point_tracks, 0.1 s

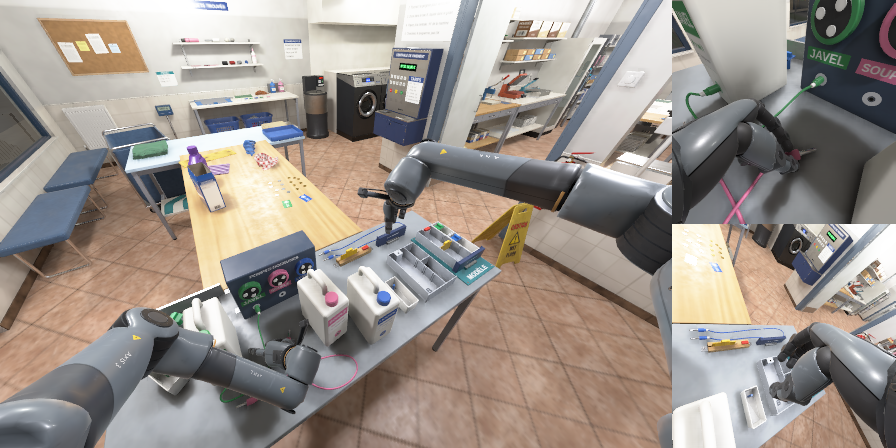R 158 -2 663, 1 78 63, 28 -61 74, 34, tips 17 22 124, 26 72 124, 6 72 124, -13 40 67. L -176 401 755, 5 30 95, 100 -9 -2, 60, tips 16 -22 127, 23 -44 118, 6 -153 102, -13 -34 66. Base. Camera 1687, 0 -77 -63
0: (394.8, 186.8, 0.588)
1: (387.3, 228.1, 0.643)
2: (389.1, 217.1, 0.683)
3: (0.017, 0.022, 0.124)
4: (0.026, 0.072, 0.124)
5: (0.006, 0.072, 0.124)
6: (-0.013, 0.040, 0.067)
10: (271.6, 350.7, 0.641)
11: (294.7, 341.1, 0.754)
12: (271.1, 343.0, 0.756)
13: (0.016, -0.022, 0.127)
14: (0.023, -0.044, 0.118)
15: (0.006, -0.153, 0.102)
16: (-0.013, -0.034, 0.066)
base: (0.000, 0.000, 0.000)

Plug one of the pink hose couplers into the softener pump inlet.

0: (394.9, 186.9, 0.588)
1: (387.3, 228.1, 0.643)
2: (389.2, 217.1, 0.683)
3: (0.017, 0.021, 0.123)
4: (0.026, 0.073, 0.124)
6: (-0.013, 0.040, 0.066)
10: (271.6, 351.3, 0.642)
11: (292.6, 341.7, 0.756)
12: (273.2, 343.3, 0.757)
13: (0.019, -0.034, 0.125)
14: (0.023, -0.031, 0.108)
